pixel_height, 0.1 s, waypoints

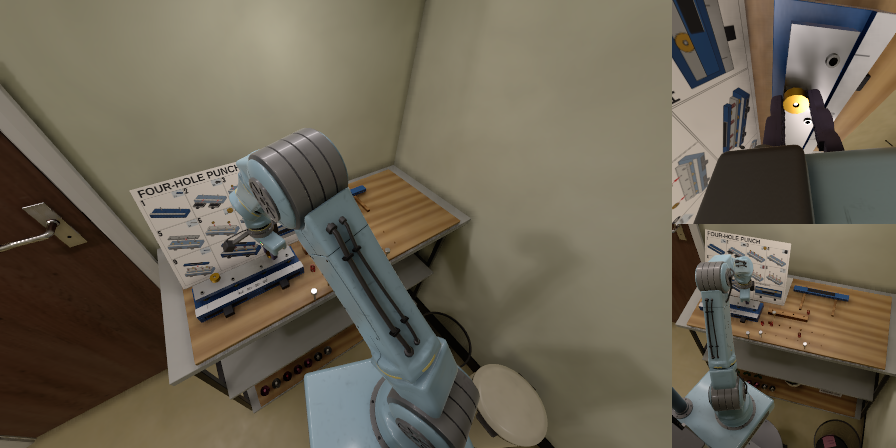R -204 561 449, 0 100 0, 76 0 -65, 24. Head -12 45. Camera 642, 0 71 71, 100 0 0

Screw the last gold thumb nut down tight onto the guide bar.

R268249081499526500476 E504501
